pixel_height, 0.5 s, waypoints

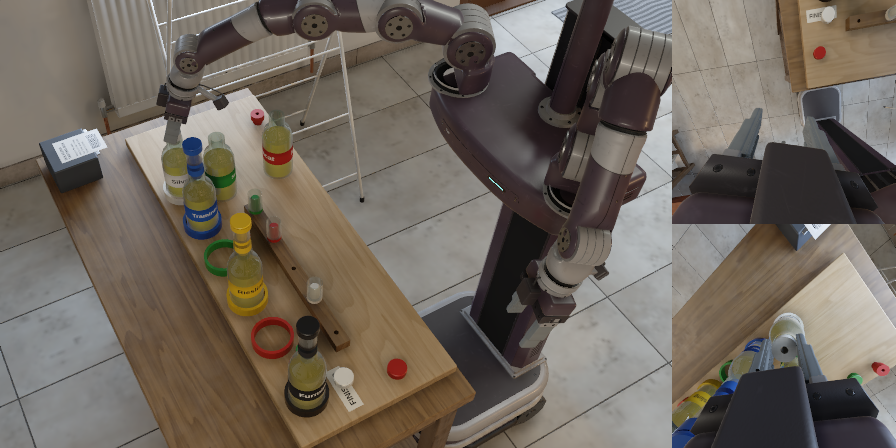R -322 1250 1295, -28 96 -1, 0 2 100, 34. L 363 1142 734, -21 98 -3, -17 -1 98, 60. Base. Camera 1478, 3 77 64, 100 -4 0

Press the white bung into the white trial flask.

R173135214499500498466 L521323336500500500500 B500500500
